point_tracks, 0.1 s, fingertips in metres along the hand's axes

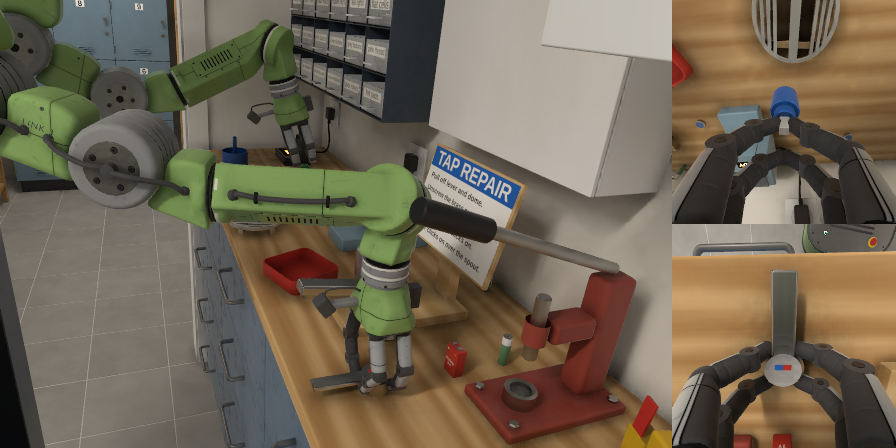R 51 206 701, -6 92 39, -35 -38 86, 16, tips 20 -16 144, 18 16 144, -18 17 144, -18 -19 145. L -71 -140 1138, 23 87 44, -22 -39 89, 4, tips 18 10 146, 18 -10 146, -18 -5 145, -18 5 145. Base. Camera 477, 6 -92 -39
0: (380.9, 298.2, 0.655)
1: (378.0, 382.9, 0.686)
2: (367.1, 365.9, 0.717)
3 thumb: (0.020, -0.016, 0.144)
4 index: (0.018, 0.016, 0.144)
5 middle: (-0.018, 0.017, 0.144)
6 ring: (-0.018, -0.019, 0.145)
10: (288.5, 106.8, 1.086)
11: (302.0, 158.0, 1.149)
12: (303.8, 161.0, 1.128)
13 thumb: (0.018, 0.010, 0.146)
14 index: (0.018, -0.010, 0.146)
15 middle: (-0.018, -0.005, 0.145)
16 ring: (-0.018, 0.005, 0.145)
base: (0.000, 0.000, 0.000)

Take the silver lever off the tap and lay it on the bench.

0: (380.9, 298.3, 0.655)
1: (375.8, 379.7, 0.692)
2: (369.0, 369.2, 0.711)
3 thumb: (0.019, -0.012, 0.142)
4 index: (0.019, 0.009, 0.142)
5 middle: (-0.018, 0.009, 0.142)
6 ring: (-0.018, -0.011, 0.143)
10: (288.6, 106.8, 1.086)
11: (302.2, 158.2, 1.147)
12: (303.8, 160.7, 1.129)
13 thumb: (0.018, -0.011, 0.135)
14 index: (0.018, 0.022, 0.127)
15 middle: (-0.018, 0.022, 0.128)
16 ring: (-0.018, -0.022, 0.128)
